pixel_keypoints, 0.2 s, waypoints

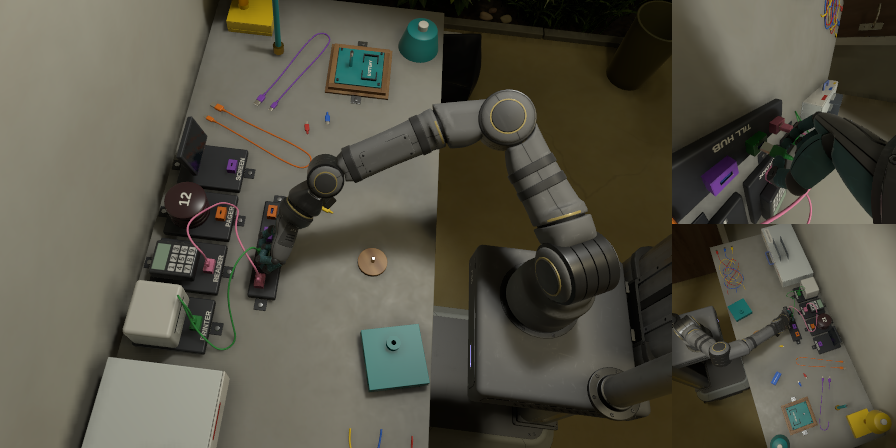R -151 55 1074, -74 18 65, -3 95 -31, 5, tips 15 26 91, 16 50 92, 6 38 52. Base. Camera 1047, 4 -44 -90

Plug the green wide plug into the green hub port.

R464527502421535501420548502t501509495i501491495m500500500 B500500500
